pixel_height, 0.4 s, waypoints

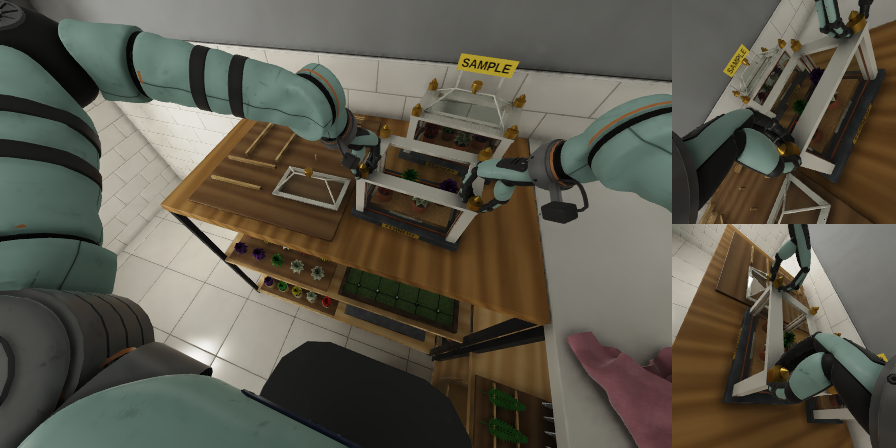R 234 345 267, 1 100 -1, -55 1 83, 17, tips 11 24 104, 17 55 105, 3 53 104. L 36 345 361, -1 100 0, -74 -1 -67, 17, tips 14 -26 104, 20 -54 105, 5 -56 105. Base. Head 20 47. Camera 495, -5 83 55, 100 6 0

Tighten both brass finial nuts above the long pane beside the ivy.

R474202150502597501485t503509497i500493499m500499500 L361169150500596500485t499491497i499504499m500506499 B500500500 E499500
